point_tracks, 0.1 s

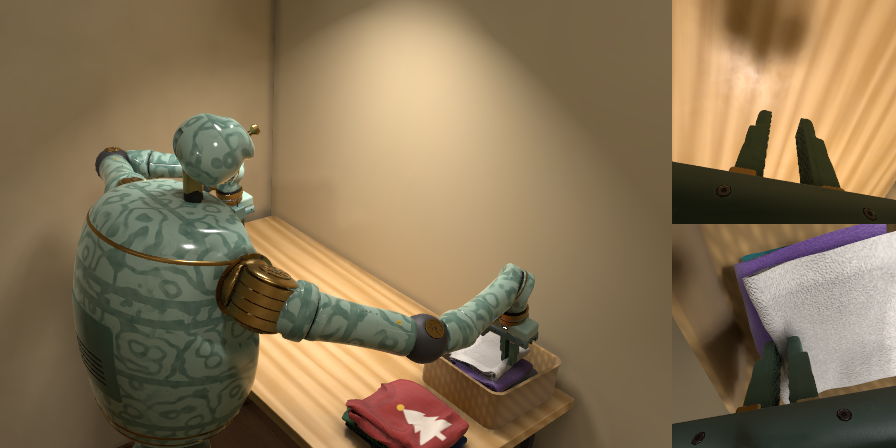R 393 303 1615, 8 84 54, -69 -35 64, 9. L -269 41 1914, 5 86 50, 77 -35 53, 24. Base. Camera 1041, 6 -91 -42
0: (510.6, 316.0, 1.550)
1: (513.3, 359.4, 1.606)
2: (502.7, 353.5, 1.624)
10: (229.4, 198.9, 1.854)
11: (241.7, 235.2, 1.926)
12: (227.8, 241.1, 1.902)
base: (0.000, 0.000, 0.000)

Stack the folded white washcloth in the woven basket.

0: (512.0, 318.8, 1.549)
1: (514.1, 361.8, 1.606)
2: (504.9, 356.8, 1.621)
10: (229.4, 198.9, 1.854)
11: (241.7, 235.2, 1.926)
12: (227.8, 241.1, 1.903)
